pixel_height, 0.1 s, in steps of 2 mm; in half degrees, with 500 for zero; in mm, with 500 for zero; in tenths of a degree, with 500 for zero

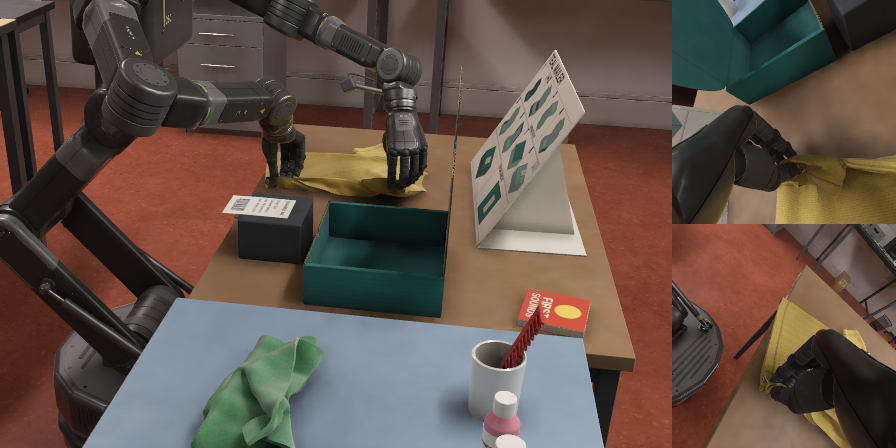R -105 675 1646, 0 100 1, 14 -1 99, 0, tips 14 36 125, 22 51 126, 3 51 126, -12 48 122, -28 49 110. L 129 649 1568, -2 100 7, -12 -7 99, 1, tips 15 -35 125, 22 -51 126, 4 -51 126, -13 -47 121, -27 -49 109. Base. Camera 1468, 1 43 90, 100 -3 0

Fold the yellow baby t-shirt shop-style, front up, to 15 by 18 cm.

R275176396499500500501t502516495i498492497m501496498r500501500l500500500 L394181409500500499499t501484495i499508497m500504498r500500500l500500500 B500500500
